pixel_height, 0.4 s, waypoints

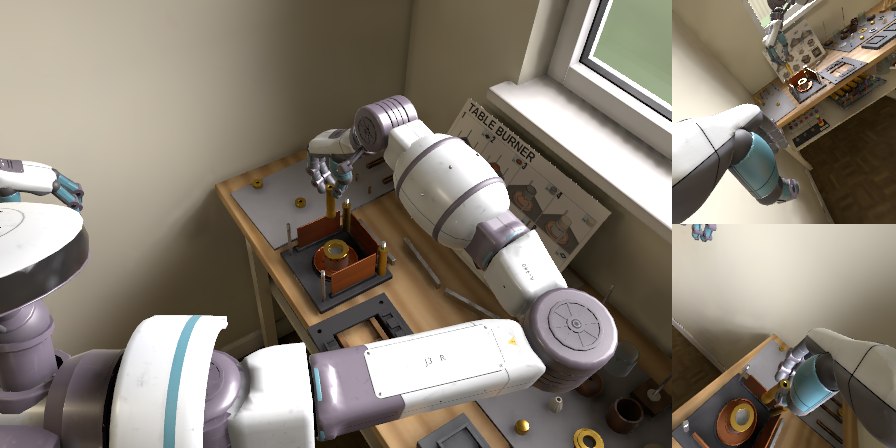R -12 866 870, 0 100 2, -70 -1 72, 9, tips 21 43 152, 34 73 154, 9 73 154. L -543 843 754, 0 100 1, -87 1 -48, 58, tips 21 -19 153, 30 -97 154, 6 -97 155. Base. Camera 1100, 0 75 66, 100 0 0

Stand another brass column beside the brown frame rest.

R326206257498464500491t502513496i498492497m500494498 L049221257500500500500t500500500i500500500m500500499 B500500500
